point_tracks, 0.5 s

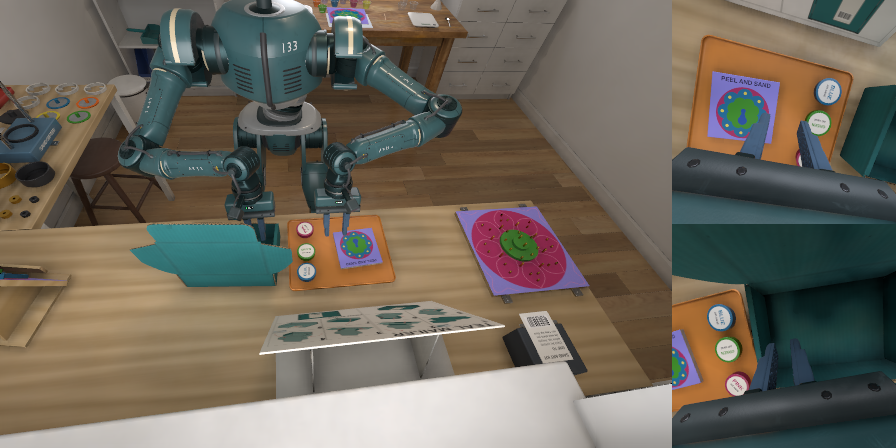R -207 31 789, 0 79 62, -99 8 -11, 18. L -1 17 811, -4 80 60, -99 5 -14, 37. Base. Camera 774, 6 -59 -80
0: (248.3, 196.4, 0.715)
1: (263.7, 234.1, 0.791)
2: (249.0, 235.4, 0.787)
10: (336.8, 191.2, 0.739)
11: (324.2, 230.0, 0.807)
12: (345.1, 228.9, 0.815)
base: (0.000, 0.000, 0.000)

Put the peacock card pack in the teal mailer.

0: (297.4, 197.6, 0.732)
1: (309.7, 233.1, 0.811)
2: (295.9, 235.2, 0.807)
10: (377.6, 191.3, 0.760)
11: (362.7, 229.0, 0.829)
12: (382.4, 227.1, 0.838)
